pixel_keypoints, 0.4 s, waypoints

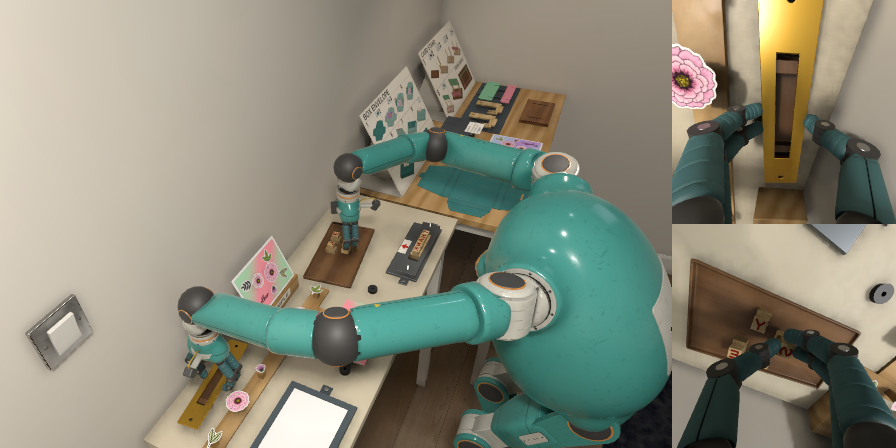R 35 46 1404, 2 78 62, 13 61 -78, 7, tips 0 -12 144, 12 8 144, -12 16 147. L -263 336 1123, 0 77 63, -94 -21 26, 43, tips 0 30 145, 12 -30 147, -12 -30 147. Base. Camera 976, -3 -78 -62

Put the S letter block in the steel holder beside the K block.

R537463480538514478534520484t500505498i500501501m500492498 L372675500370721498389732502t500488497i500509498m500509498 B500500500
